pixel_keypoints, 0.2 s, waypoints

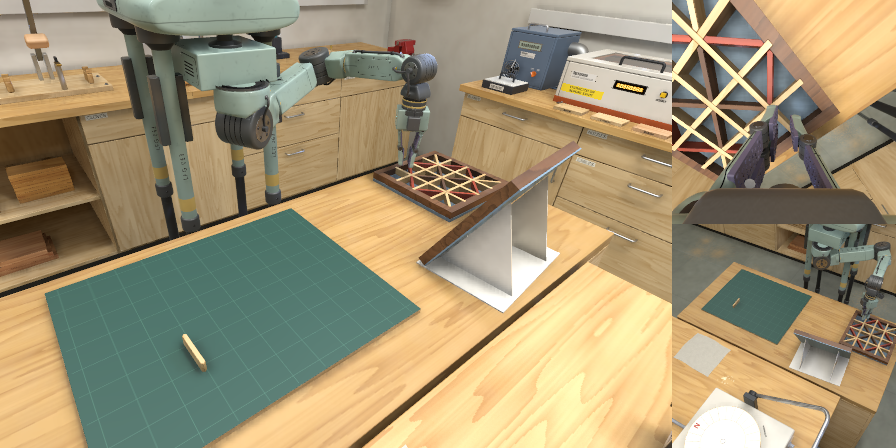R 200 -186 1157, -4 83 55, -100 -6 2, 15. Base. Camera 548, 4 -84 -55

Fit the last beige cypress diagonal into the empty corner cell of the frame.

R565348463567411466553410464 B500500500
